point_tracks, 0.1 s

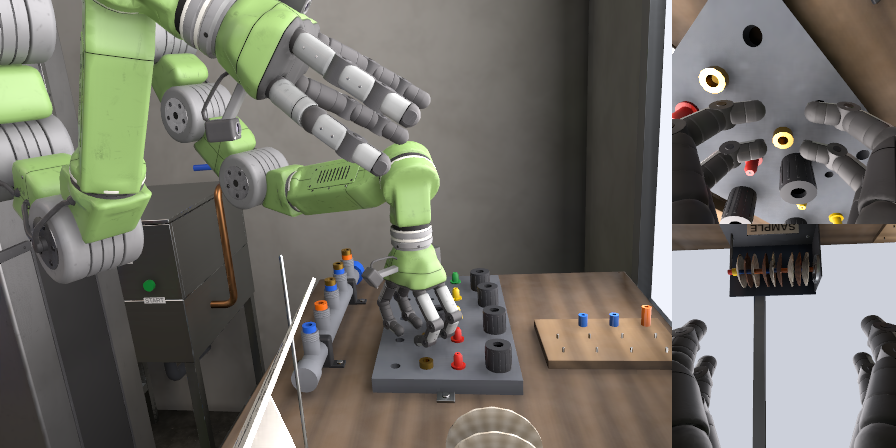R 47 -77 427, 86 52 -3, 20 -28 94, 126, tips 18 -74 147, 18 74 147, -18 74 147, -18 -74 147. L 126 173 841, 10 96 26, -56 -16 81, 29, tips 18 23 130, 18 -22 130, -18 -22 131, -18 22 131. Base. Camera 409, -10 -96 -26
0: (263.6, 44.2, 0.431)
1: (384.8, 134.4, 0.358)
2: (404.2, 114.1, 0.495)
3: (0.018, -0.074, 0.147)
4: (0.018, 0.074, 0.147)
5: (-0.018, 0.074, 0.147)
6: (-0.018, -0.074, 0.147)
10: (412.4, 262.4, 0.810)
11: (407.1, 331.4, 0.861)
12: (428.9, 342.0, 0.821)
13: (0.018, 0.023, 0.130)
14: (0.018, -0.022, 0.130)
15: (-0.018, -0.022, 0.131)
16: (-0.018, 0.022, 0.131)
base: (0.000, 0.000, 0.000)

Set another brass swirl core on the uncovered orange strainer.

0: (263.5, 44.1, 0.431)
1: (384.6, 134.2, 0.358)
2: (404.0, 114.1, 0.495)
10: (412.9, 269.9, 0.813)
11: (409.1, 339.0, 0.862)
12: (428.0, 348.3, 0.827)
13: (0.018, 0.021, 0.130)
14: (0.018, -0.017, 0.130)
15: (-0.018, -0.017, 0.131)
16: (-0.018, 0.017, 0.131)
